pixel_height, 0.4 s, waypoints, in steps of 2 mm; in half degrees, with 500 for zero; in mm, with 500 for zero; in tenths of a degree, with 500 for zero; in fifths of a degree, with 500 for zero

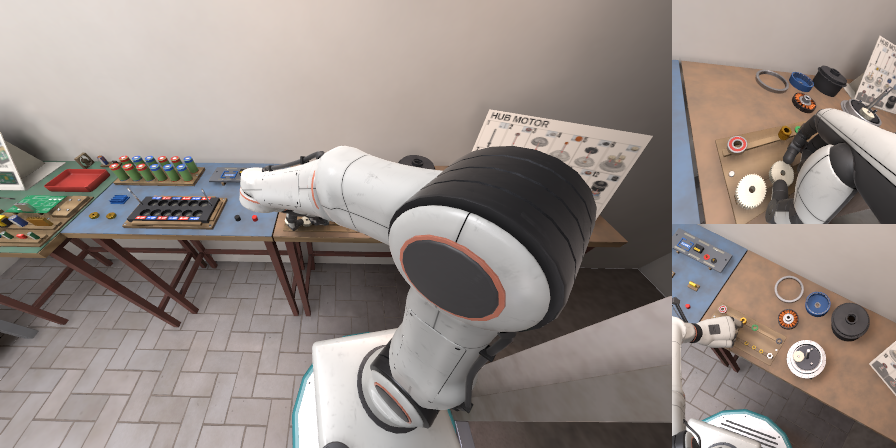R -93 557 500, -11 99 13, 77 0 64, 16, tips 24 39 155, 25 91 157, 9 62 98, -14 57 87, -30 57 79. Base. Head -9 49. Camera 1415, 0 75 66, 100 0 0

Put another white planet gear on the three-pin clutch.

R308219436500500500485t500505498i500495498m500500493r499501495l500502495 B500500500
